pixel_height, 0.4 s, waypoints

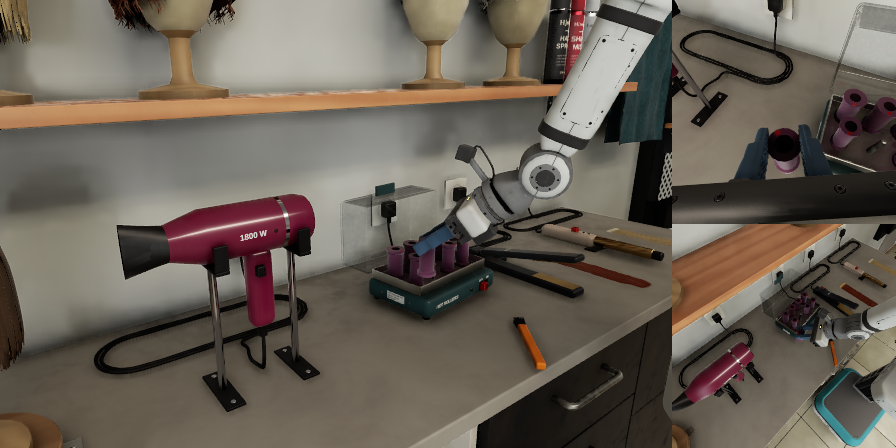R 145 267 773, -70 61 37, 43 -6 90, 29. Camera 440, -1 28 96, 100 2 0

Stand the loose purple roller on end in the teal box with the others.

R433218175493546502498
